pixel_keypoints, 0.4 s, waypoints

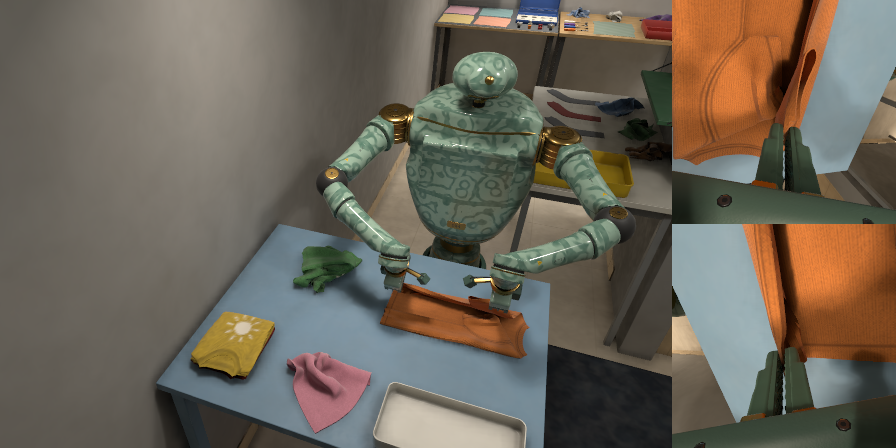R 190 172 1472, 19 44 88, -31 88 -37, 5. L 436 213 1333, 15 52 84, 32 -83 46, 4. Base. Camera 1072, -2 -80 -60

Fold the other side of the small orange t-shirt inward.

R557576496562583499560598499 L661615493658628497656644496 B500500500
